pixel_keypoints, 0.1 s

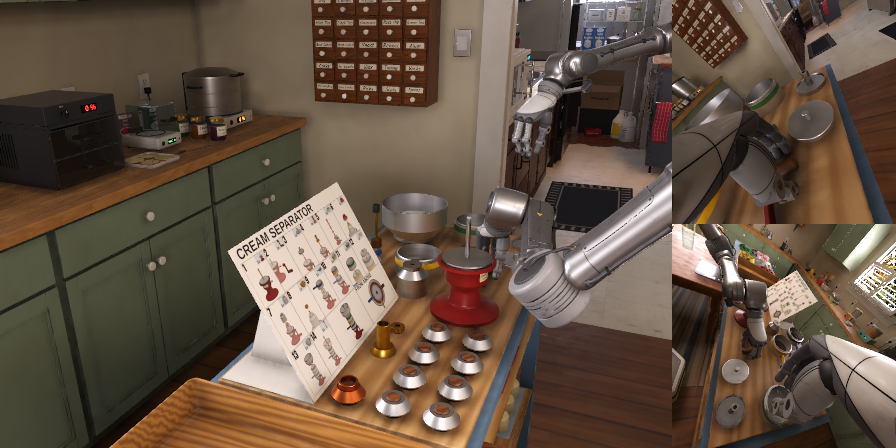R 513 -193 1604, 2 93 36, -87 20 -46, 22, tips 15 31 134, 26 70 136, 7 70 135, -11 43 71. L 389 109 1511, 3 92 38, 2 38 -92, 42, tips 14 -22 134, 25 -80 136, 7 -80 135, -11 -43 71. Base. Camera 679, -2 -93 -35

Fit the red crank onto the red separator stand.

R697320500t500500500i500500500m500500500r500500500 L659497500659572502652557498t500497500i500503500m500502500r500500500 B500500500
